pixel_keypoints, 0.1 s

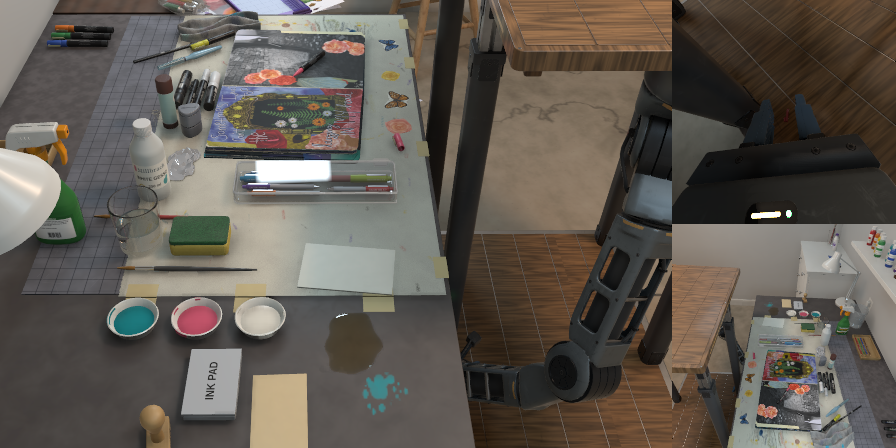R 305 325 1796, 39 3 92, 85 36 -37, 32. Camera 1643, 0 -74 -67

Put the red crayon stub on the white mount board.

R614718504621702502637715503
